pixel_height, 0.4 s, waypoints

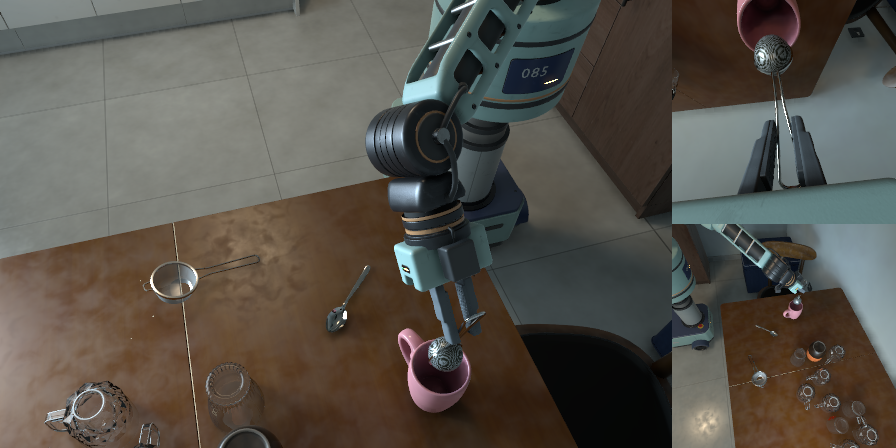R 140 564 263, 28 73 -63, 91 0 41, 16. Camera 772, 0 80 60, 100 0 0

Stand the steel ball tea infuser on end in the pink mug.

R457364153500500500484
